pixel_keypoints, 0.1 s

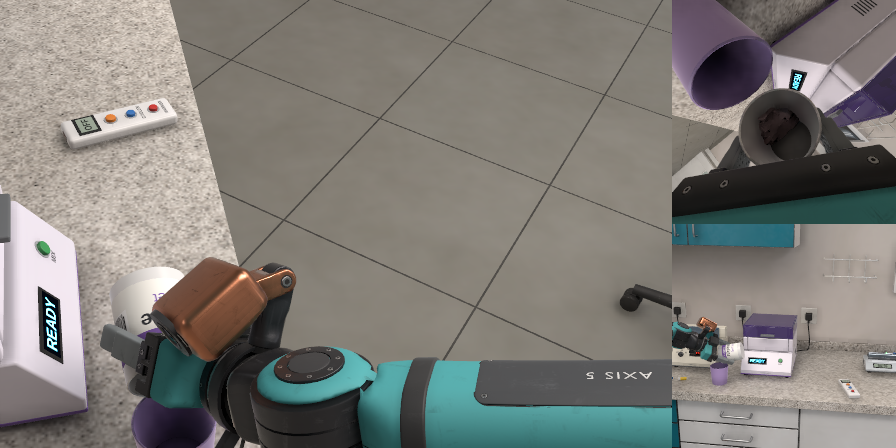R -159 103 743, -66 -14 74, -72 -14 -68, 70. Camera 719, 7 -73 -68

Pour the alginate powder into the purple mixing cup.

R401760498357674488279677492
